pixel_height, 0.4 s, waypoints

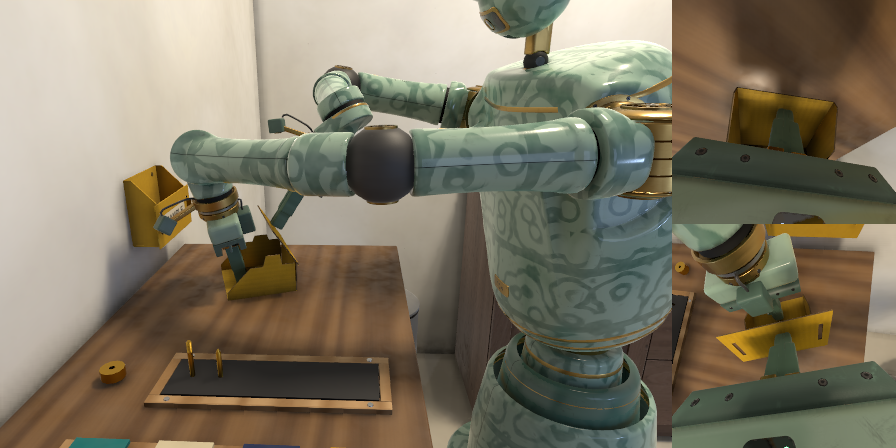R -98 247 765, -54 83 -16, -29 -1 96, 0. L -163 333 734, 17 97 16, -29 -11 95, 0. Base. Camera 348, 0 32 95, 100 1 0

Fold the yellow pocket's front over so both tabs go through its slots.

R265232081498500505500 L241279006500500499501 B500500500
